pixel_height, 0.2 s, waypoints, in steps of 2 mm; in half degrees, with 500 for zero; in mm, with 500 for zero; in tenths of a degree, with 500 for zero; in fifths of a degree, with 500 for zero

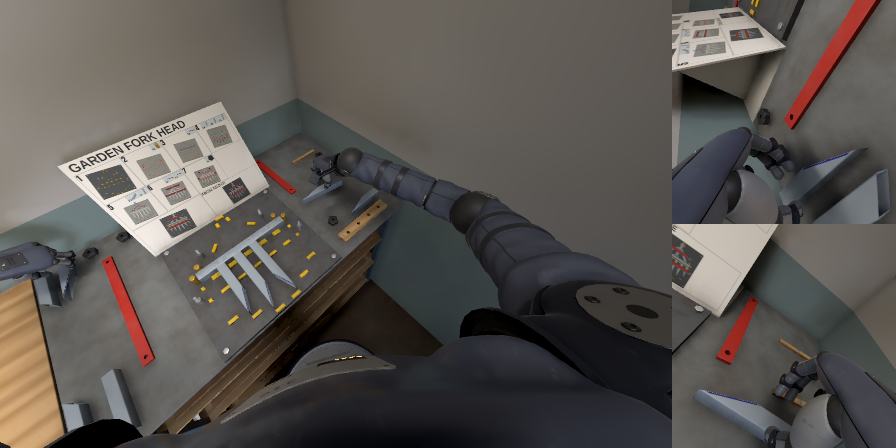R -49 567 565, -10 98 15, -55 -18 81, 34, tips 15 22 124, 23 71 125, 6 72 125, -10 40 66, -22 39 59. L -770 580 242, -44 87 23, -68 -15 -71, 31, tips 15 -24 124, 24 -70 126, 6 -70 125, -10 -40 66, -21 -39 60. Base. Head -14 56. Camera 1477, 0 83 56, 100 0 0

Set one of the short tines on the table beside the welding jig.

R321180455500500500501t500500500r500500500l500500500 L061270440500500500499t500500500m500500500r500500500l500500500 B500500500
